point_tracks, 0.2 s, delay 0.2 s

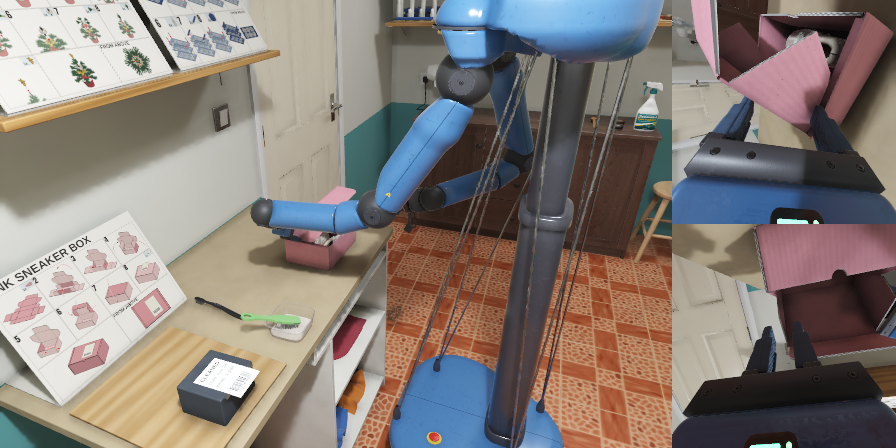R 104 -58 1549, -86 9 50, -42 43 -80, 26. L -115 3 1476, 35 15 92, -21 97 -8, 78. Base. Camera 807, -3 -89 -46
0: (400.0, 201.4, 1.489)
1: (368.8, 202.7, 1.567)
2: (363.7, 208.2, 1.531)
10: (280.9, 217.9, 1.365)
11: (295.1, 239.3, 1.472)
12: (301.8, 208.9, 1.480)
base: (0.000, 0.000, 0.000)

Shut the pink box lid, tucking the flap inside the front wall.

0: (394.9, 179.5, 1.410)
1: (367.6, 194.0, 1.497)
2: (362.6, 199.2, 1.463)
10: (284.1, 213.4, 1.378)
11: (295.6, 240.4, 1.475)
12: (304.2, 211.0, 1.497)
